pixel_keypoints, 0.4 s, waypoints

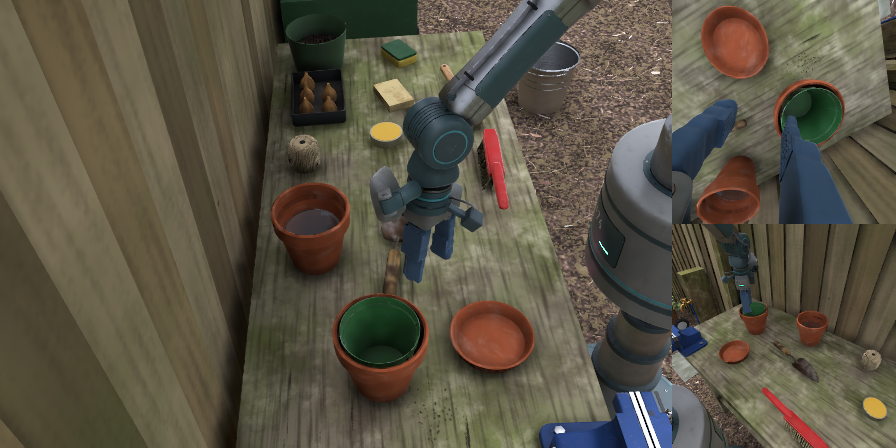R 124 73 1029, -5 78 62, -70 42 -57, 57. Camera 1895, -7 -70 -71

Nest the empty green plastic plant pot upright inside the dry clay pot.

R608447488619517499575564480
